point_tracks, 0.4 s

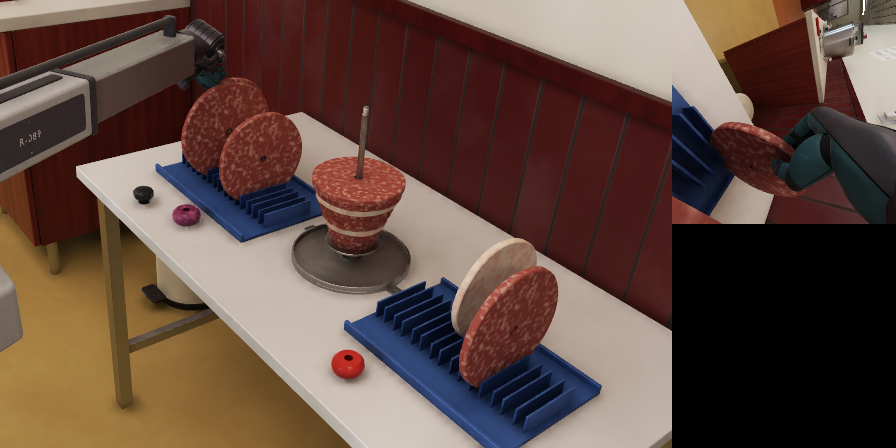R -273 -304 1844, 39 55 74, -62 -44 65, 8, tips 15 36 121, 20 59 122, 4 59 122, -12 59 119, -27 73 108. Base. Camera 886, 7 -85 -52
0: (190.3, 56.0, 1.755)
1: (220.6, 94.2, 1.835)
2: (214.3, 90.2, 1.853)
3: (0.015, 0.036, 0.121)
4: (0.020, 0.059, 0.122)
5: (0.004, 0.059, 0.122)
6: (-0.012, 0.059, 0.119)
7: (-0.027, 0.073, 0.108)
base: (0.000, 0.000, 0.000)

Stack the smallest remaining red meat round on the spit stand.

0: (180.4, 32.3, 1.714)
1: (212.0, 71.3, 1.796)
2: (207.4, 68.7, 1.809)
3: (0.019, 0.067, 0.104)
4: (0.020, 0.042, 0.116)
5: (0.004, 0.049, 0.117)
6: (-0.012, 0.054, 0.118)
